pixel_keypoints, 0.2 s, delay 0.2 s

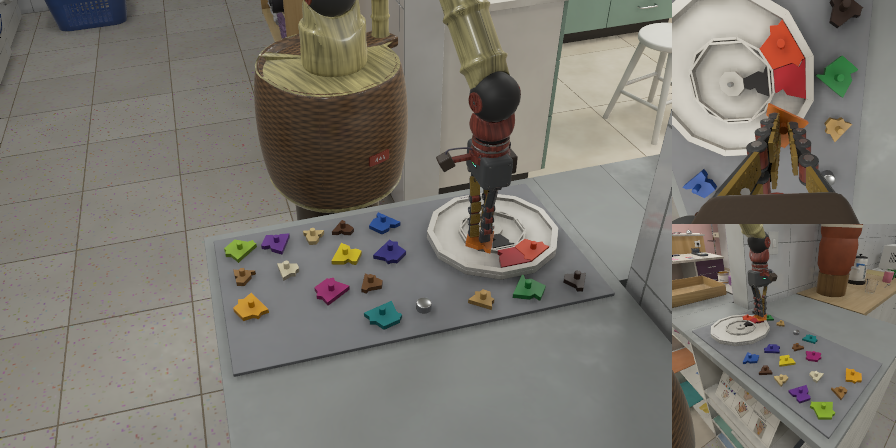R 276 11 1323, 6 80 60, 21 58 -79, 10. Base. Camera 922, -6 -79 -60

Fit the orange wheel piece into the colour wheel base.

R700403528691477525697486528 B500500500
